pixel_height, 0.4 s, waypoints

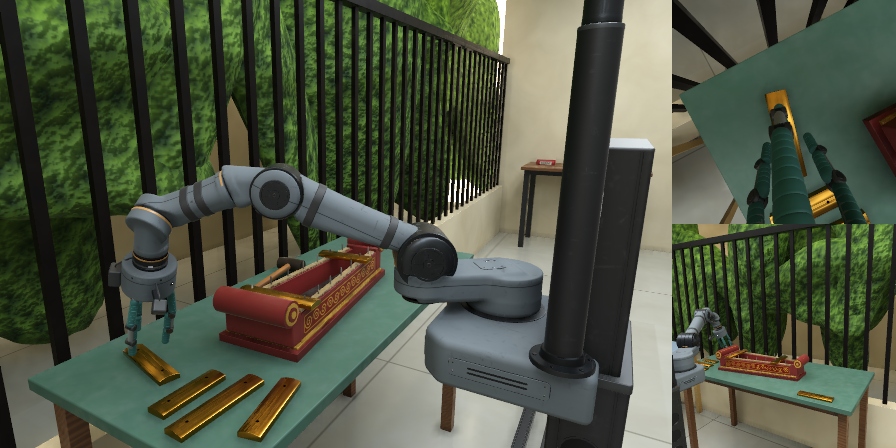R -408 464 904, -25 93 26, 29 -19 94, 65. Base. Camera 526, 0 24 97, 100 1 0

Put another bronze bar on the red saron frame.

R145348035501499501500 B500500500
